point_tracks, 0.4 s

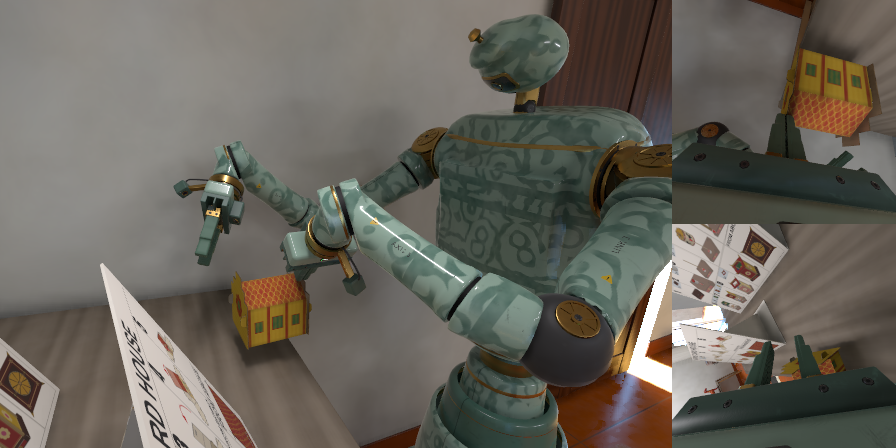R -233 53 680, -13 86 -50, -20 47 86, 30. L -61 88 693, -35 51 79, -88 10 -46, 1. Base. Camera 1205, 7 -96 -26
0: (221.4, 197.2, 0.740)
1: (201.6, 247.4, 0.659)
2: (204.2, 258.8, 0.702)
10: (322.9, 240.4, 0.599)
11: (295.9, 273.0, 0.688)
12: (306.5, 271.2, 0.698)
base: (0.000, 0.000, 0.000)

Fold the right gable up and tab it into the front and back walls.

0: (194.6, 179.1, 0.717)
1: (155.6, 223.1, 0.625)
2: (171.7, 244.5, 0.697)
10: (305.6, 263.5, 0.594)
11: (280.2, 293.4, 0.683)
12: (290.7, 291.5, 0.692)
